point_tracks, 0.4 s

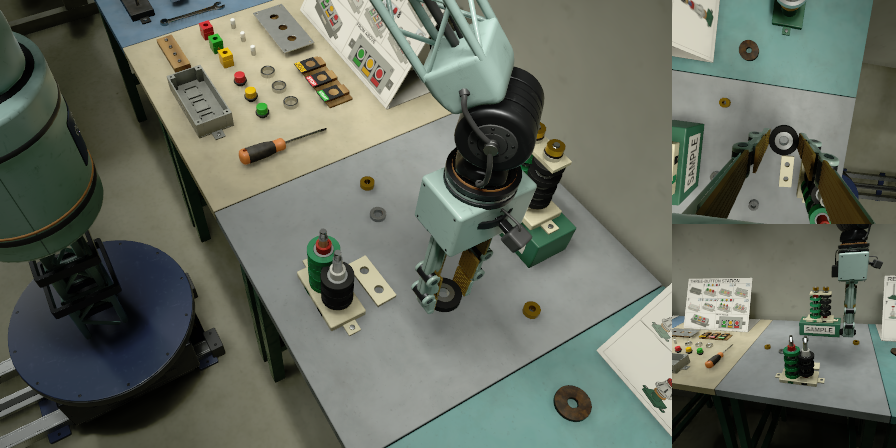R 166 96 936, -3 62 78, -87 37 -33, 55. Camera 970, 0 -59 -81
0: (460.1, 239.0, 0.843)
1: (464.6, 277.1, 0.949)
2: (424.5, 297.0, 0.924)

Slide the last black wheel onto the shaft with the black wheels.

0: (401.9, 199.7, 0.830)
1: (405.9, 245.4, 0.934)
2: (369.0, 260.8, 0.910)
